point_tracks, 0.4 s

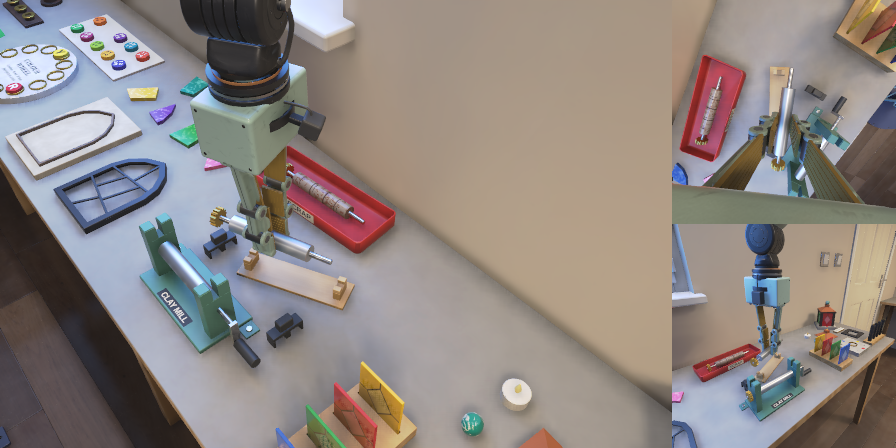R -93 11 806, 1 69 72, -47 64 -61, 23. Camera 702, 0 -70 -72
0: (260.1, 165.5, 0.720)
1: (277.2, 221.1, 0.819)
2: (260.7, 241.0, 0.793)

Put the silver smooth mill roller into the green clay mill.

0: (186.3, 158.9, 0.688)
1: (208.8, 224.3, 0.779)
2: (197.0, 232.2, 0.769)
